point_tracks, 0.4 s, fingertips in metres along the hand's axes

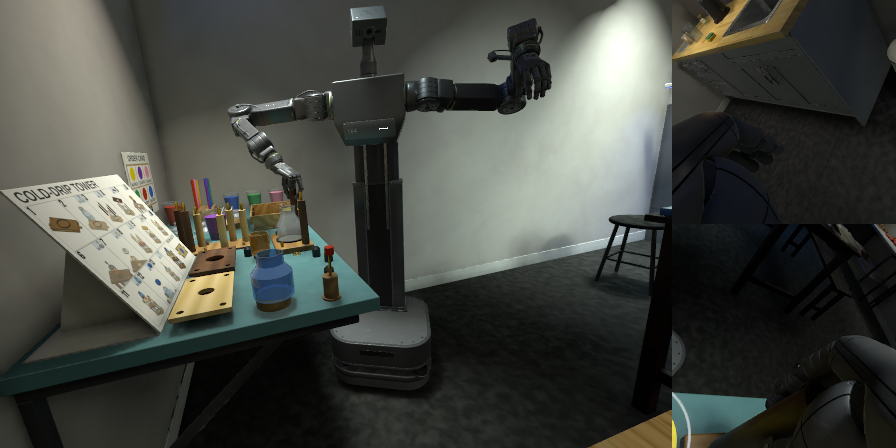R -147 -98 1050, 7 97 24, 94 1 -33, 17, tips 12 23 104, 20 53 105, 5 53 105, -8 35 47, -18 35 43. L 502 -334 808, 7 97 24, 22 -25 94, 81, tips 13 10 103, 18 -89 104, 3 -90 105, -11 -90 102, -24 -88 86. Base. Camera 1032, -7 -97 -24
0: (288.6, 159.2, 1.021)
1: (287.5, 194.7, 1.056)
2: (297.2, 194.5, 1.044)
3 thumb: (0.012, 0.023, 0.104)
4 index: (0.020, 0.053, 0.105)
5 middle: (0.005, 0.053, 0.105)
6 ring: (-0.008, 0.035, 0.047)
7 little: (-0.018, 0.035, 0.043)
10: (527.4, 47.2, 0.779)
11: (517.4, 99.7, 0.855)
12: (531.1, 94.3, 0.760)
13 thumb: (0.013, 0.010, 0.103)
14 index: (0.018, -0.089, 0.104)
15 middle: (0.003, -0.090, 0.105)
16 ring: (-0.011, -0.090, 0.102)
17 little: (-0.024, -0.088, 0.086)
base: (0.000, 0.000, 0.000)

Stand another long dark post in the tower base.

0: (289.4, 161.5, 1.025)
1: (290.2, 196.8, 1.057)
2: (296.2, 196.6, 1.050)
3 thumb: (0.014, 0.038, 0.099)
4 index: (0.018, 0.044, 0.103)
5 middle: (0.005, 0.047, 0.103)
7 little: (-0.018, 0.035, 0.042)
10: (527.3, 47.3, 0.780)
11: (517.4, 99.8, 0.855)
12: (531.1, 94.4, 0.761)
